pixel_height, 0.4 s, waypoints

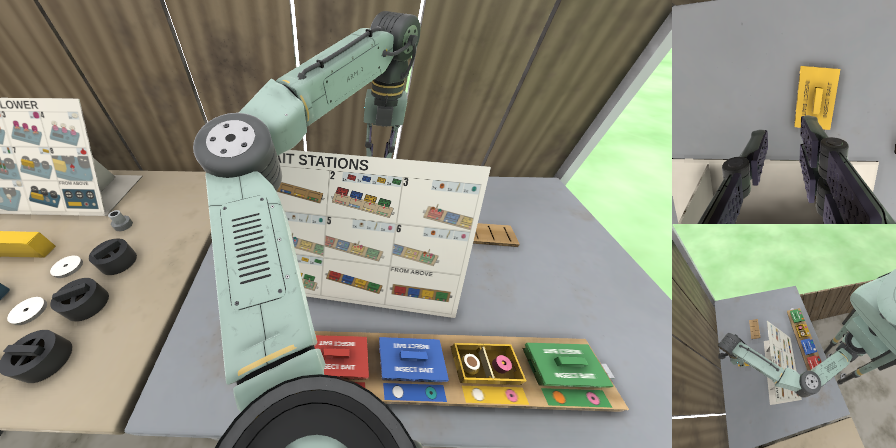R 104 352 573, 0 100 0, 99 0 -15, 28. Base. Camera 522, 0 72 70, 100 0 0

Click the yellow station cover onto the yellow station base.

R397172118501508499500 B500500500
